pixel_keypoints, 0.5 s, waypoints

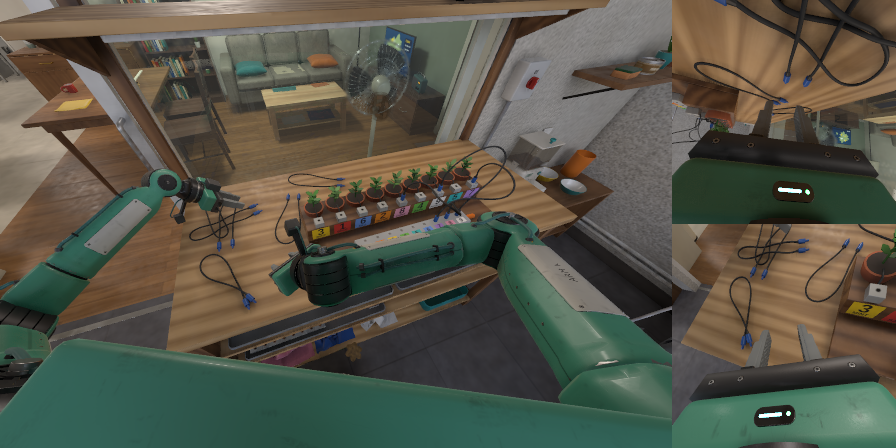R -125 93 542, -53 3 85, 71 -53 46, 40. L -324 -74 739, 58 14 80, -58 -62 53, 31. Base. Head 6 49. Camera 598, 0 -65 -76

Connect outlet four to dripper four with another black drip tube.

R468566499438567499458545499 L368466544402471538407484539 B500500500 E500500
